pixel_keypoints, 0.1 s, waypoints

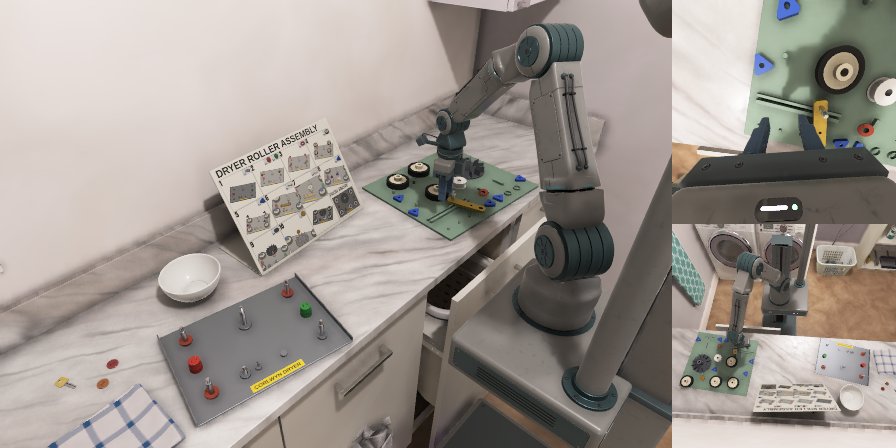R 318 -92 1352, 4 81 58, 52 -52 68, 41. Base. Camera 821, -4 -81 -59

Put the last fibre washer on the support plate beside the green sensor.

R625386521616448521625435518 B501500500
